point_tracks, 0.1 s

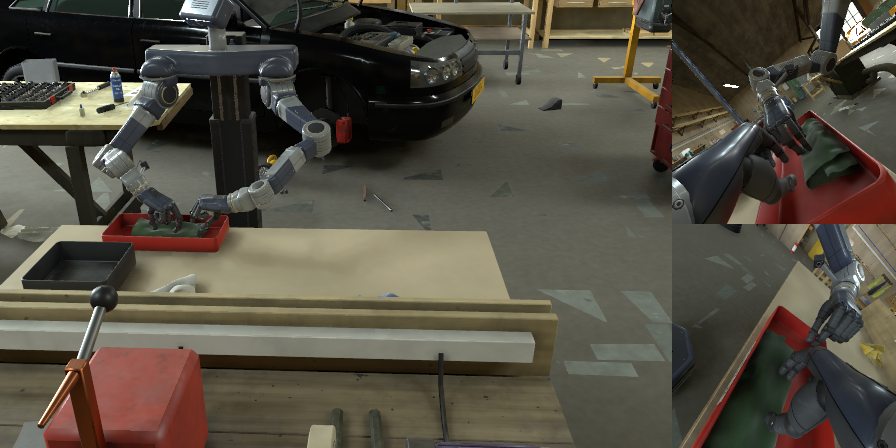R -537 10 2075, 1 90 43, 98 7 -16, 56, tips 16 11 124, 24 82 125, 7 82 125, -10 40 66, -22 39 60. L -422 -5 2027, -55 73 42, 83 54 15, 9, tips 15 -30 124, 15 -64 125, 6 -44 74, -10 -40 66, -21 -39 59. Base. Camera 1744, -1 -90 -43
0: (160.1, 190.8, 2.024)
1: (153.3, 225.2, 2.081)
2: (175.9, 226.9, 2.069)
3: (0.016, 0.011, 0.124)
4: (0.024, 0.082, 0.125)
5: (0.007, 0.082, 0.125)
6: (-0.010, 0.040, 0.066)
7: (-0.022, 0.039, 0.060)
10: (216.2, 192.4, 1.977)
11: (201.9, 224.0, 2.029)
12: (193.7, 218.9, 2.025)
13: (0.015, -0.030, 0.124)
14: (0.015, -0.064, 0.125)
15: (0.006, -0.044, 0.074)
16: (-0.010, -0.040, 0.066)
17: (-0.021, -0.039, 0.059)
base: (0.000, 0.000, 0.000)

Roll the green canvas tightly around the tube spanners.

0: (159.4, 192.0, 2.020)
1: (152.6, 226.4, 2.077)
2: (175.3, 228.2, 2.065)
3: (0.015, 0.011, 0.124)
5: (0.006, 0.082, 0.125)
7: (-0.021, 0.039, 0.059)
10: (216.1, 192.5, 1.977)
11: (201.9, 224.1, 2.029)
12: (193.6, 219.0, 2.025)
15: (0.006, -0.043, 0.074)
